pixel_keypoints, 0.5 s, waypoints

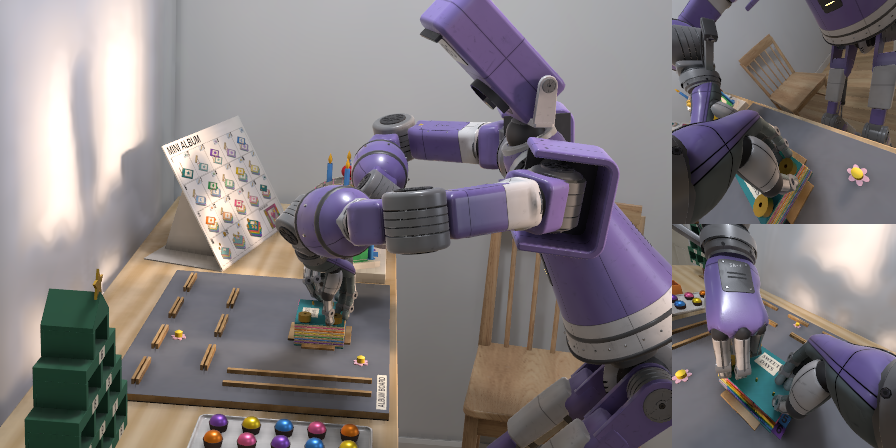R -10 135 1957, 3 100 -4, -96 2 -27, 14, tips 15 33 124, 23 61 125, 7 61 125, -10 41 66. L -1 163 1867, -5 96 27, -52 21 -83, 24, tips 16 -27 125, 24 -66 125, 6 -66 125, -10 -40 63. Base. Camera 763, 6 -96 -28

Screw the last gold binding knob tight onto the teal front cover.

R492512500504606501484607500t500500500m501504502r500500500 L502539500501640501496627500t499499499i500501500m501500500r500500503 B500500500
